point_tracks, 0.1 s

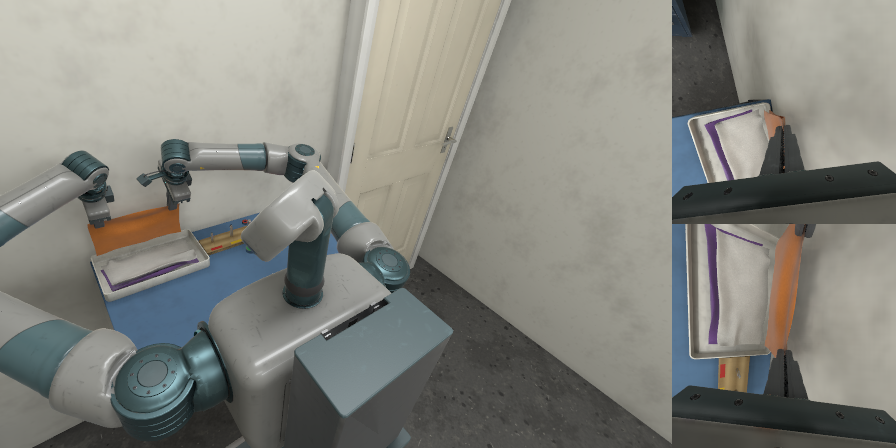R -526 -61 1091, -43 45 79, -48 -85 23, 2. L -681 -5 975, -43 45 78, -47 -85 23, 3. Base. Camera 1620, 14 -81 -57
0: (172.8, 183.9, 0.996)
1: (172.2, 207.0, 1.088)
2: (169.6, 201.2, 1.093)
10: (92.1, 200.2, 0.881)
11: (96.1, 217.9, 0.977)
12: (98.6, 224.7, 0.972)
base: (0.000, 0.000, 0.000)

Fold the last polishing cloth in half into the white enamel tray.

0: (172.6, 184.2, 1.007)
1: (171.6, 206.5, 1.100)
2: (169.3, 201.3, 1.104)
10: (92.5, 200.4, 0.892)
11: (96.0, 216.9, 0.989)
12: (98.9, 224.7, 0.983)
